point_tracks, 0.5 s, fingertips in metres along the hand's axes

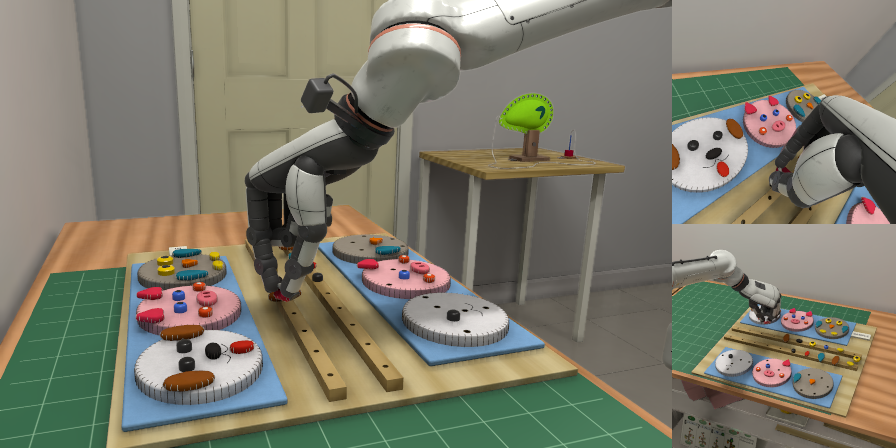R -63 63 660, -10 98 17, -74 -19 65, 0, tips 21 52 176, 23 80 178, 9 62 97, -14 59 86, -30 57 78. Base. Camera 321, 1 -96 -26
0: (289.0, 174.1, 0.640)
1: (286.0, 279.7, 0.653)
2: (274.3, 275.5, 0.666)
3 thumb: (0.021, 0.052, 0.176)
4 index: (0.023, 0.080, 0.178)
5 middle: (0.009, 0.062, 0.097)
6 ring: (-0.014, 0.059, 0.086)
7 little: (-0.030, 0.057, 0.078)
base: (0.000, 0.000, 0.000)

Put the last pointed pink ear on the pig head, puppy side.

0: (274.1, 178.1, 0.616)
1: (290.5, 278.5, 0.658)
2: (275.8, 275.4, 0.666)
3 thumb: (0.021, 0.055, 0.175)
4 index: (0.023, 0.078, 0.178)
6 ring: (-0.015, 0.058, 0.086)
7 little: (-0.030, 0.056, 0.079)
